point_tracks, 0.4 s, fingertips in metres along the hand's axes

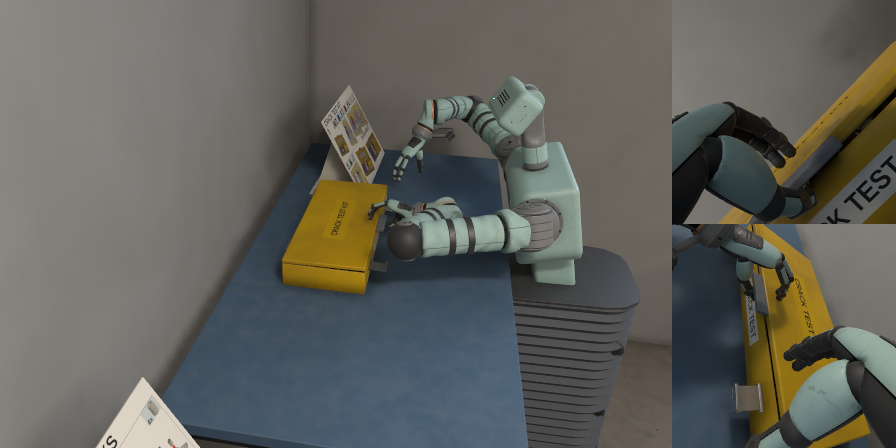R 226 -153 1903, -2 87 49, -77 29 -56, 81, tips 13 -11 103, 18 89 104, 4 89 105. L 120 -9 1780, -66 53 52, 69 71 15, 31, tips 13 -18 104, 18 -61 105, 3 -61 105. Base. Camera 946, 2 -87 -49
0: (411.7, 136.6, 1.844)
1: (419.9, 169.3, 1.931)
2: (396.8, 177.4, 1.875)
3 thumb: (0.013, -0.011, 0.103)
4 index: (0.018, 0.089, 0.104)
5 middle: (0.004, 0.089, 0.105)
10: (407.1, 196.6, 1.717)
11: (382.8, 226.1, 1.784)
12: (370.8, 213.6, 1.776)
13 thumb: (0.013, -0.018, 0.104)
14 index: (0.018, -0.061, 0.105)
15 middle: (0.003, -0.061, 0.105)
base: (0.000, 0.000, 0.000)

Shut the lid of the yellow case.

0: (411.7, 136.7, 1.844)
1: (419.8, 169.4, 1.931)
2: (396.7, 177.5, 1.875)
4 index: (0.018, 0.089, 0.105)
10: (407.0, 198.2, 1.719)
11: (382.1, 226.8, 1.786)
12: (371.2, 215.3, 1.779)
13 thumb: (0.014, -0.022, 0.104)
14 index: (0.017, -0.061, 0.106)
